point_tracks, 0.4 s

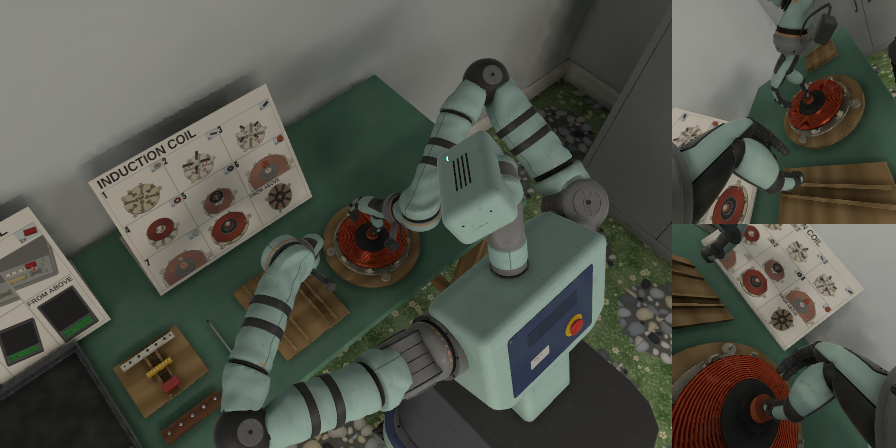R 65 -1 1343, -10 46 88, -76 -61 23, 36, tips 12 16 104, 20 64 105, 6 65 106. L -44 82 1229, 1 54 84, -26 81 -52, 15, tips 13 -20 105, 12 -59 105, 6 -37 62. Base. Camera 1960, 0 -53 -84
0: (372.3, 195.9, 1.237)
1: (373.6, 230.4, 1.337)
2: (354.2, 215.2, 1.350)
3: (0.012, 0.016, 0.104)
4: (0.020, 0.064, 0.105)
5: (0.006, 0.065, 0.106)
10: (311.1, 232.5, 1.128)
11: (311.0, 270.6, 1.220)
12: (315.8, 256.0, 1.238)
13: (0.013, -0.020, 0.105)
14: (0.012, -0.059, 0.105)
15: (0.006, -0.037, 0.062)
base: (0.000, 0.000, 0.000)

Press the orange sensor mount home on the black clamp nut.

0: (372.9, 194.7, 1.234)
1: (376.2, 230.7, 1.331)
2: (355.9, 215.3, 1.346)
3: (0.013, 0.014, 0.104)
10: (310.4, 231.9, 1.129)
11: (310.4, 270.0, 1.221)
12: (315.2, 255.5, 1.240)
14: (0.012, -0.060, 0.106)
